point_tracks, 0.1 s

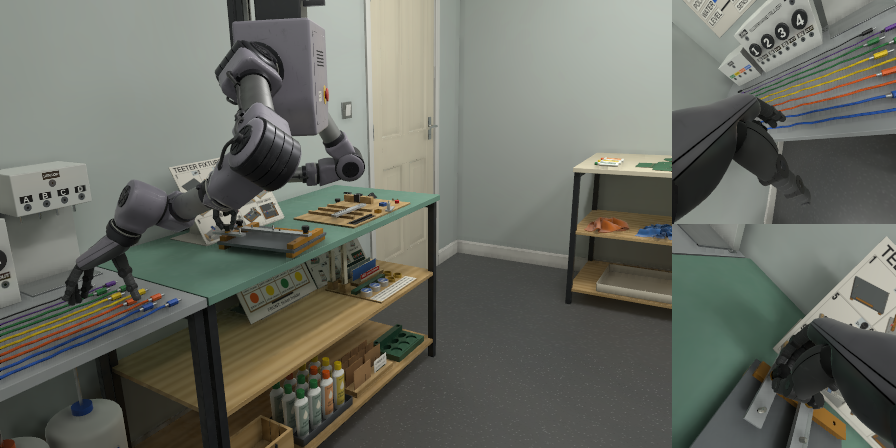R -367 6 1845, 5 97 25, -93 -5 36, 18, tips 14 30 124, 22 63 125, 5 63 125, -12 41 57, -27 39 53. L -464 145 1116, 4 97 26, 99 -1 -11, 96, tips 15 12 123, 26 -105 124, 5 -106 125, -16 -106 122, -40 -102 103. Base. Camera 541, -4 -97 -26
0: (222.4, 189.8, 1.816)
1: (230.8, 225.1, 1.838)
2: (221.1, 224.5, 1.852)
3: (0.014, 0.030, 0.124)
4: (0.022, 0.063, 0.125)
5: (0.005, 0.063, 0.125)
6: (-0.012, 0.041, 0.057)
7: (-0.027, 0.039, 0.053)
10: (98.1, 237.6, 1.085)
11: (134.3, 294.1, 1.110)
12: (80.3, 294.1, 1.122)
13: (0.015, 0.012, 0.123)
14: (0.026, -0.105, 0.124)
15: (0.005, -0.106, 0.125)
16: (-0.016, -0.106, 0.122)
17: (-0.040, -0.102, 0.103)
base: (0.000, 0.000, 0.000)

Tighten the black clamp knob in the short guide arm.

0: (221.7, 189.8, 1.815)
1: (227.0, 225.4, 1.837)
2: (223.5, 224.2, 1.854)
3: (0.016, 0.044, 0.120)
4: (0.021, 0.057, 0.123)
5: (0.005, 0.058, 0.123)
6: (-0.012, 0.042, 0.056)
7: (-0.027, 0.039, 0.051)
10: (97.7, 237.4, 1.085)
11: (133.9, 293.9, 1.110)
12: (79.9, 293.9, 1.122)
